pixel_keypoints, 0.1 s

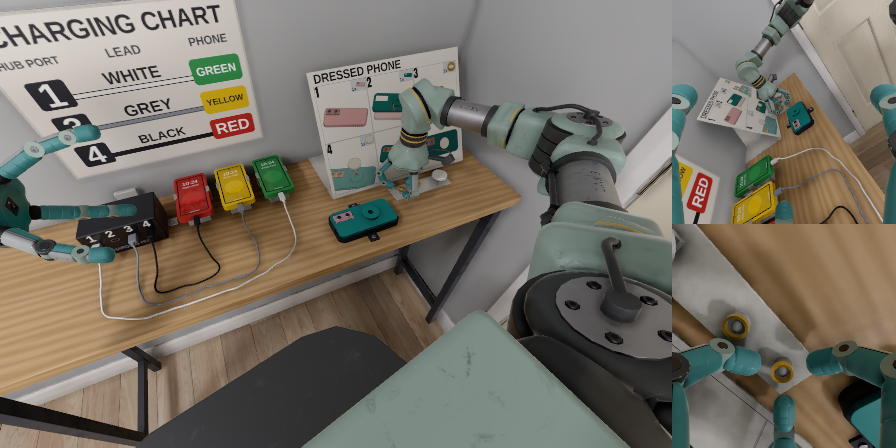R 173 -92 785, 0 65 76, -72 52 -45, 39, tips 0 -28 132, 23 14 133, -24 14 132. L -292 -30 377, 92 -13 37, 32 80 -51, 142, tips 0 82 147, 71 -41 147, -71 -41 147. Camera 545, 0 -66 -75

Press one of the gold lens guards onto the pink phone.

R572391500570440498558454503t500505500i497498500m504498500
